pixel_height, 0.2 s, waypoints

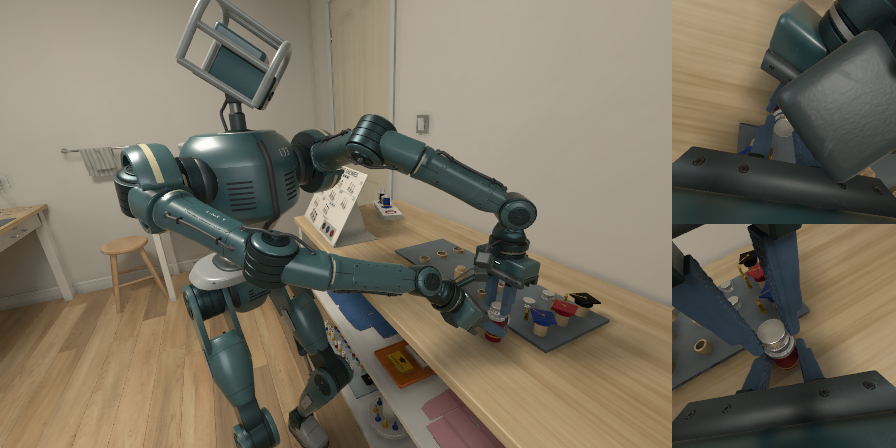R 323 448 540, 80 60 5, 5 2 -100, 33. L 325 396 542, -1 100 0, -39 0 92, 26. Base. Camera 484, -2 34 94, 100 5 0

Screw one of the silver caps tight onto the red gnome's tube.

R493325034500500500490 L497303090500500500490 B500500500
